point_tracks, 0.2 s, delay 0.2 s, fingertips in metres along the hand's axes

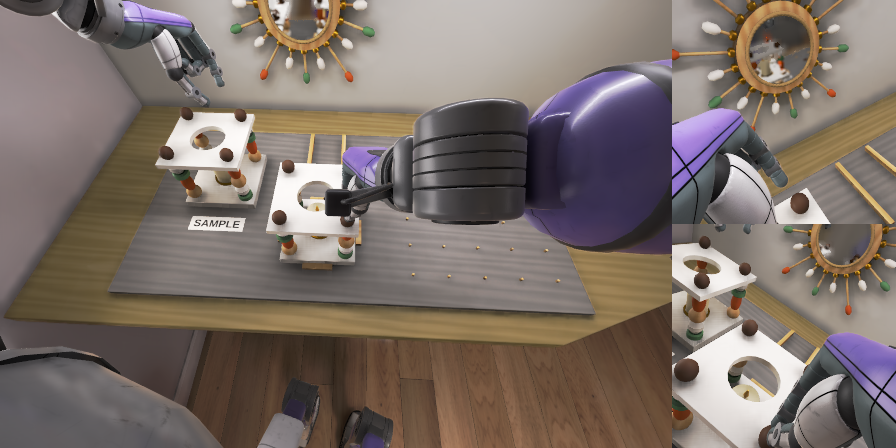R 19 -20 388, -17 54 83, -18 -84 51, 0, tips 15 41 125, 17 52 126, 6 44 66, -10 42 59. L -208 -225 443, 33 54 77, -21 84 -50, 24, tips 15 -20 124, 15 -74 125, 6 -44 74, -10 -40 66. Base. Head 20 59. Camera 493, 0 -51 -86
0: (371.7, 144.7, 0.289)
1: (349.6, 214.8, 0.383)
2: (346.8, 203.6, 0.393)
3 thumb: (0.015, 0.041, 0.125)
4 index: (0.017, 0.052, 0.126)
5 middle: (0.006, 0.044, 0.066)
6 ring: (-0.010, 0.042, 0.059)
10: (145.9, 1.7, 0.351)
11: (203.2, 95.3, 0.432)
12: (215.1, 79.7, 0.455)
13 thumb: (0.015, -0.020, 0.124)
14 index: (0.015, -0.074, 0.125)
15 middle: (0.006, -0.044, 0.074)
16 ring: (-0.010, -0.040, 0.066)
base: (0.000, 0.000, 0.000)
head: (0.350, 1.030)

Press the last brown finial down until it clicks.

0: (406.2, 120.3, 0.273)
1: (373.8, 202.8, 0.364)
2: (368.8, 184.4, 0.381)
3 thumb: (0.015, 0.025, 0.124)
4 index: (0.015, 0.069, 0.125)
5 middle: (0.006, 0.043, 0.074)
6 ring: (-0.010, 0.040, 0.066)
10: (145.5, 1.2, 0.350)
11: (203.1, 95.0, 0.432)
12: (214.9, 79.4, 0.454)
16 ring: (-0.010, -0.041, 0.066)
head: (0.350, 1.028)
